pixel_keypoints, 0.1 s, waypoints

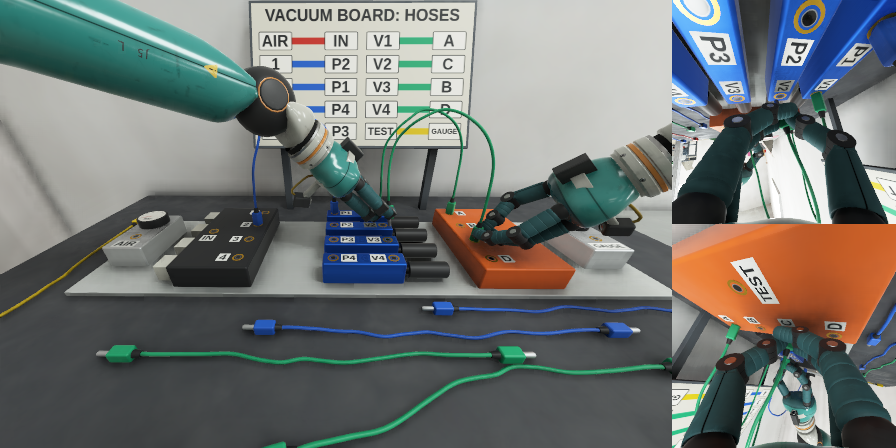R 232 7 364, -56 41 72, -31 70 -64, 0, tips 0 -4 143, 12 -3 142, -12 16 147. L 76 -24 403, 68 49 55, -16 -64 76, 0, tips 0 9 145, 12 6 140, -12 -11 146. Base. Head 0 29. Camera 246, 0 -88 -48

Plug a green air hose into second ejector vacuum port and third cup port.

R754444500649498500650511500t500526483i500487492m500468483 L495397482542463485546472484t500472483i500510493m500531482 B500499500 E499500
